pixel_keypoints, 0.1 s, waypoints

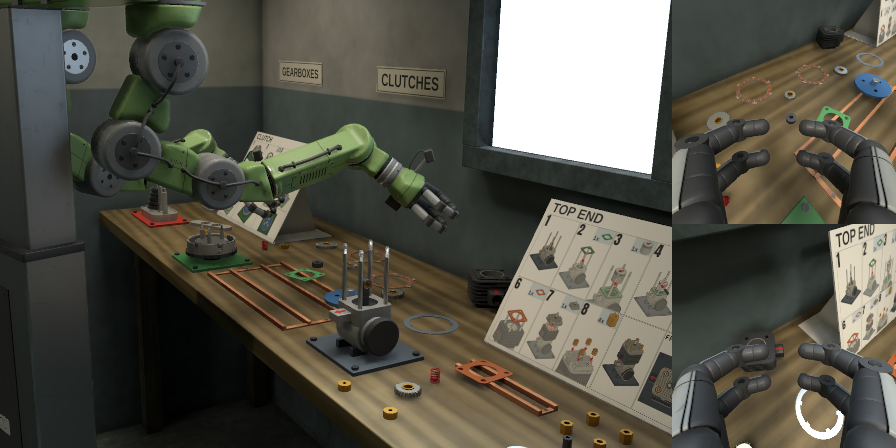R 238 -5 1550, 80 60 7, -9 23 -97, 28, tips 18 -22 130, 18 22 131, -18 22 131, -18 -22 130. L -146 -36 1916, 78 62 -1, -19 22 -96, 28, tips 19 22 131, 18 -22 131, -18 -23 130, -18 22 131. Base. Camera 548, 1 -97 -23

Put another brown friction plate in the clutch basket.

R568442500614491499615498502t500500500i500500499m500500499r500500500 L405433500438481499444474502t500500500i500500501m500499500r500499500 B539542503
